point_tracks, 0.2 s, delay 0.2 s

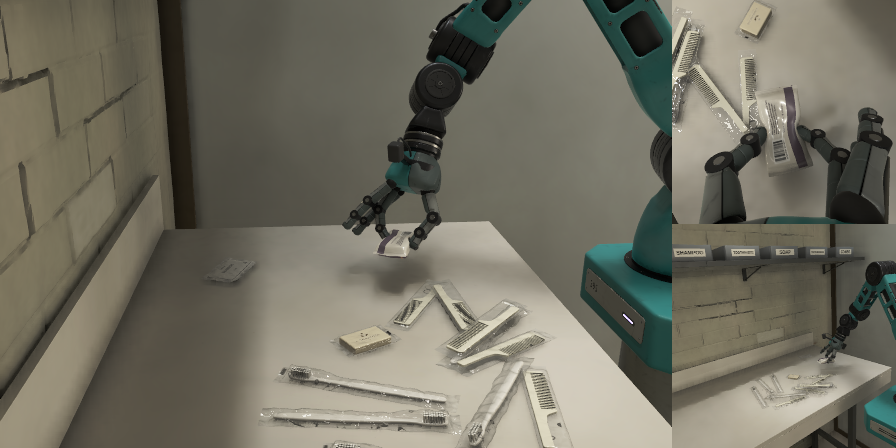R 93 19 1016, -25 96 -14, -88 -16 44, 27, tips 0 -24 122, 19 76 116, 0 18 122, -19 76 116. Camera 416, 0 -95 -32
0: (417.8, 158.1, 1.034)
1: (413.7, 238.7, 1.006)
2: (383.9, 233.2, 1.027)
3: (0.000, -0.024, 0.122)
4: (0.019, 0.076, 0.116)
5: (0.000, 0.018, 0.122)
6: (-0.019, 0.076, 0.116)

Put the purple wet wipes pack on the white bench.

0: (391.0, 171.3, 0.951)
1: (371.6, 257.1, 0.929)
2: (352.3, 251.3, 0.946)
3: (0.000, -0.021, 0.121)
4: (0.019, 0.077, 0.116)
5: (0.000, 0.014, 0.121)
